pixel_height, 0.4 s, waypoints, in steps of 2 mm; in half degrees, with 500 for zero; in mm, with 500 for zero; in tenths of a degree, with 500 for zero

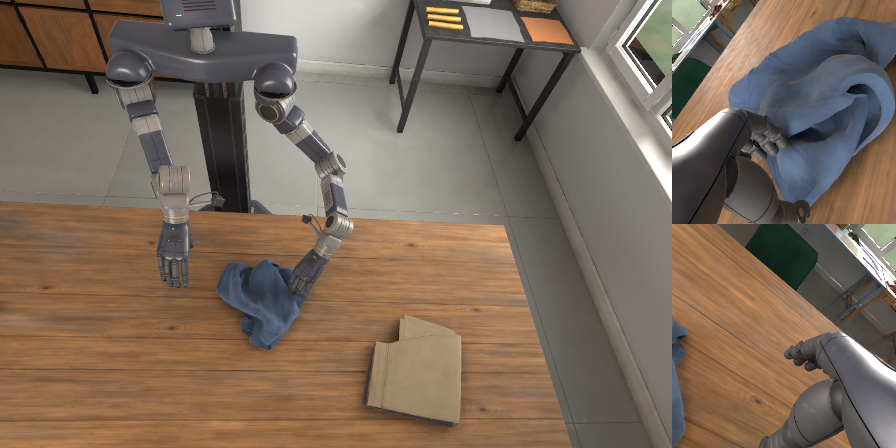R -277 1029 579, 0 100 0, 3 0 -100, 96, tips 15 -12 123, 21 106 124, 4 106 125, -13 107 122, -28 104 102. L 34 1245 660, -6 100 -7, 65 9 76, 60, tips 15 -10 124, 21 -84 125, 4 -85 125, -12 -85 122, -27 -87 109. Base. Camera 2044, 9 81 58, 99 -12 0

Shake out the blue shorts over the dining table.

R186263507500500500500 L301282394500500500499t500500500i500500500m500500500r500500500l500500500 B500500500
